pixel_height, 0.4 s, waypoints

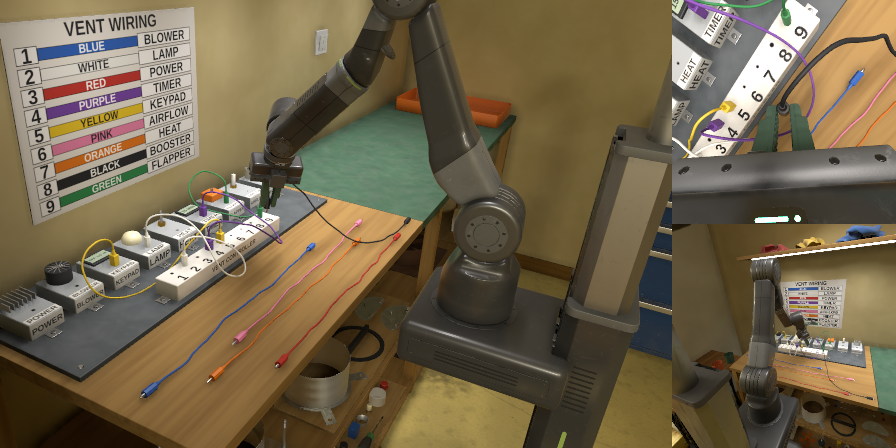R -119 538 1216, -19 94 29, 96 11 26, 12. Base. Camera 695, 3 43 90, 100 -7 0

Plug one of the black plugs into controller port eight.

R265204124526489499488 B500500500
